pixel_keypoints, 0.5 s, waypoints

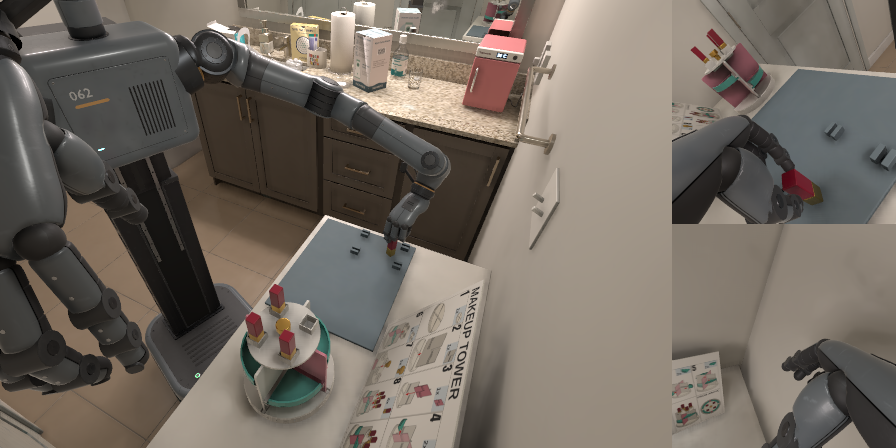R -147 34 239, 12 60 79, 24 76 -61, 96, tips 17 -13 122, 29 106 123, 6 107 125, -18 107 121. L 168 35 985, -4 75 67, 67 -47 57, 14, tips 17 -25 124, 25 -66 125, 6 -44 75, -13 -40 67. Camera 769, 3 -74 -68

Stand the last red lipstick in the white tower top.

R125364501 L564472507559518502556524510t500495499i499510498m500500500r500500500
